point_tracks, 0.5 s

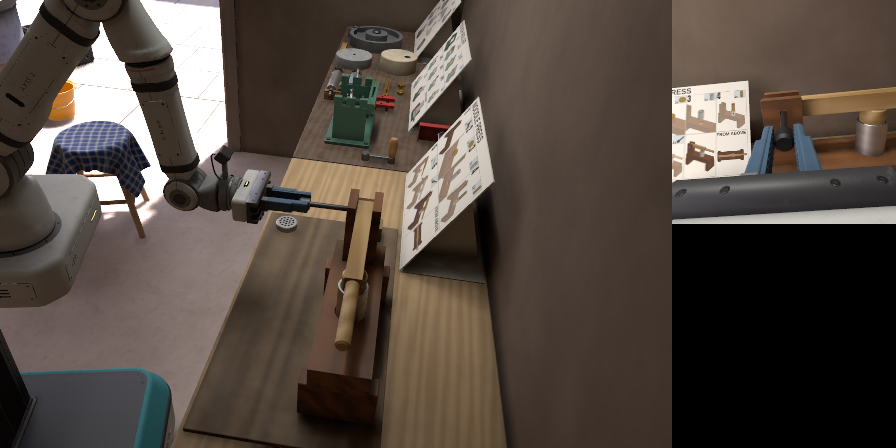R -61 -41 1013, 99 12 -7, -13 59 -80, 21. Base. Camera 812, 7 -80 -59
0: (239.1, 193.2, 1.022)
1: (304.1, 194.9, 1.029)
2: (300.2, 207.2, 0.997)
base: (0.000, 0.000, 0.000)

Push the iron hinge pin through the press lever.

0: (251.6, 194.7, 1.021)
1: (315.8, 199.5, 1.020)
2: (314.0, 205.5, 1.004)
